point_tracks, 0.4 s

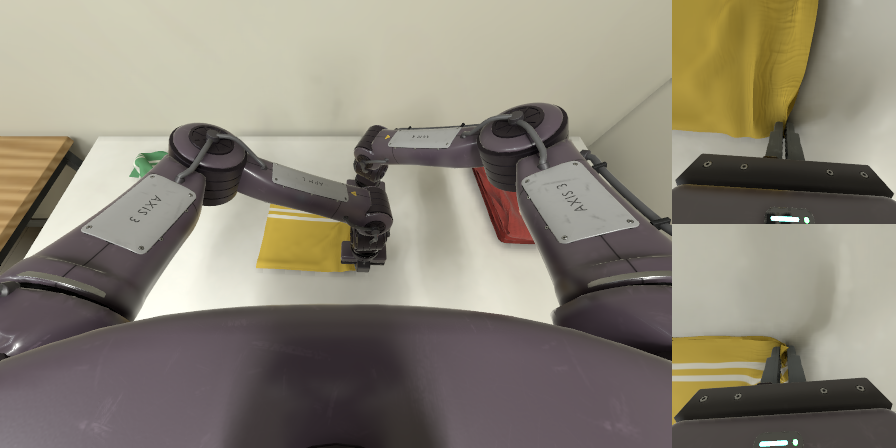R 80 -51 817, -5 46 89, 100 6 2, 9. L 69 119 724, 0 46 89, 100 4 -2, 4. Base. Head 0 62. Camera 1513, 0 -47 -88
0: (365.2, 185.4, 0.711)
1: (355.1, 207.1, 0.817)
2: (363.9, 207.6, 0.817)
10: (363.0, 248.7, 0.617)
11: (362.8, 264.4, 0.723)
12: (354.7, 264.1, 0.724)
base: (0.000, 0.000, 0.000)
head: (0.001, 1.081)

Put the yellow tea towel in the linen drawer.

0: (363.9, 185.8, 0.712)
1: (354.5, 207.5, 0.818)
2: (362.4, 207.9, 0.819)
10: (363.0, 248.7, 0.618)
11: (363.4, 264.5, 0.724)
12: (354.3, 264.1, 0.724)
